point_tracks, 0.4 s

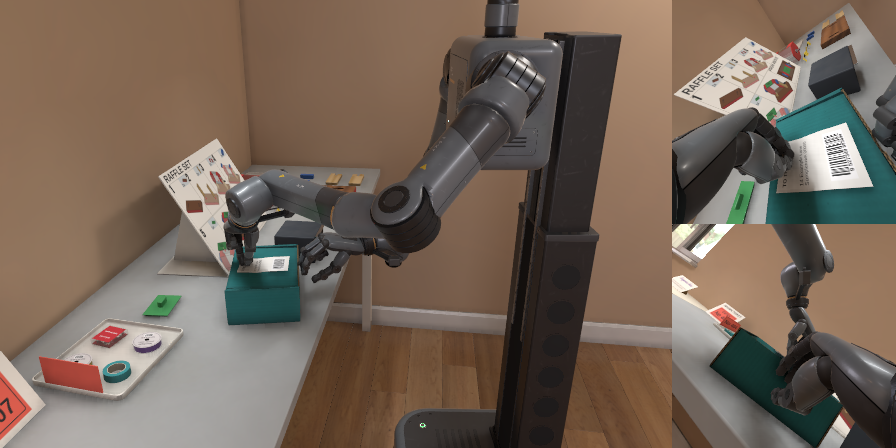R -57 113 1253, -67 74 10, -70 -58 -41, 17, tips 17 30 124, 25 64 124, 6 62 124, -13 40 66. L -203 81 1234, -2 90 44, 40 41 -82, 0, tips 16 -43 122, 24 -52 125, 6 -49 123, -14 -43 57. Base. Camera 622, -2 -93 -36
0: (345.0, 233.8, 1.241)
1: (316.1, 276.0, 1.260)
2: (304.6, 267.3, 1.245)
3: (0.017, 0.030, 0.124)
4: (0.025, 0.064, 0.124)
5: (0.006, 0.062, 0.124)
6: (-0.013, 0.040, 0.066)
10: (243.3, 210.9, 1.181)
11: (247.5, 260.4, 1.225)
12: (245.2, 256.3, 1.242)
13: (0.016, -0.043, 0.122)
14: (0.024, -0.052, 0.125)
15: (0.006, -0.049, 0.123)
16: (-0.014, -0.043, 0.057)
base: (0.000, 0.000, 0.000)

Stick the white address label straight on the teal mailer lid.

0: (341.9, 234.3, 1.242)
1: (313.5, 276.6, 1.262)
2: (301.6, 267.7, 1.247)
3: (0.017, 0.029, 0.124)
5: (0.006, 0.066, 0.125)
10: (259.6, 213.9, 1.185)
11: (263.6, 263.2, 1.229)
12: (261.1, 259.2, 1.245)
13: (0.017, -0.049, 0.119)
14: (0.024, -0.047, 0.123)
15: (0.006, -0.046, 0.122)
16: (-0.013, -0.043, 0.057)
